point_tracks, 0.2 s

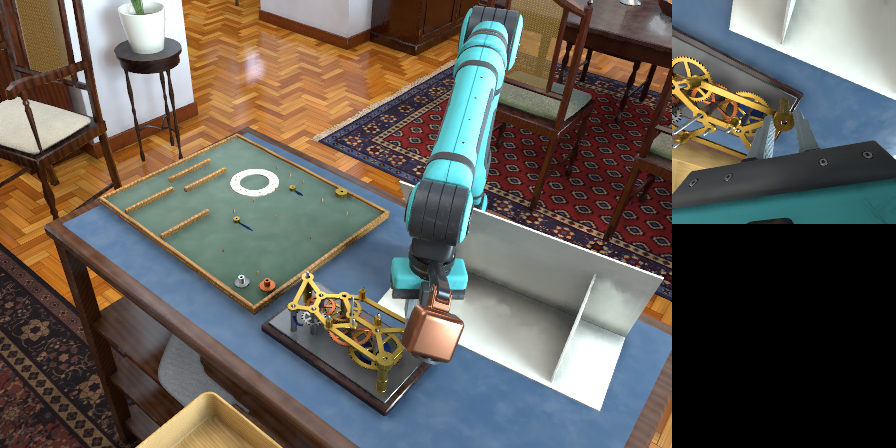R 140 160 980, -3 79 61, 100 2 3, 27. Base. Camera 820, 3 -79 -61
0: (428.9, 265.9, 0.907)
1: (405.6, 320.2, 0.979)
2: (434.0, 320.6, 0.980)
base: (0.000, 0.000, 0.000)

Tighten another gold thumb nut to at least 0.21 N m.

0: (429.0, 265.8, 0.906)
1: (401.0, 320.0, 0.979)
2: (438.5, 320.7, 0.980)
